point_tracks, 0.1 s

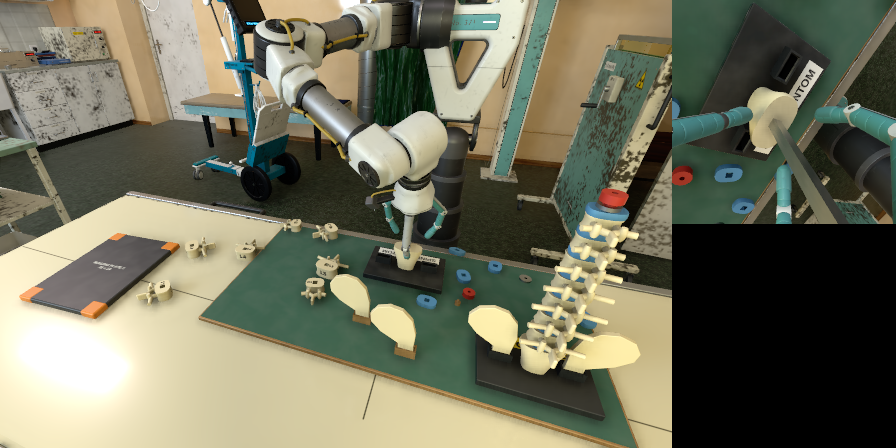R 172 36 760, 15 58 80, 29 -80 52, 69, tips 0 -41 199, 35 20 199, -36 20 199. Base. Camera 1253, -1 -86 -52
0: (411.2, 206.5, 0.664)
1: (405.9, 255.0, 0.737)
2: (412.5, 223.0, 0.784)
3: (0.000, -0.041, 0.199)
4: (0.035, 0.020, 0.199)
5: (-0.036, 0.020, 0.199)
base: (0.000, 0.000, 0.000)

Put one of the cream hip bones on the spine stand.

0: (409.3, 199.4, 0.623)
1: (410.2, 252.3, 0.688)
2: (408.3, 225.6, 0.735)
3: (0.000, -0.031, 0.199)
4: (0.027, 0.015, 0.199)
5: (-0.027, 0.015, 0.199)
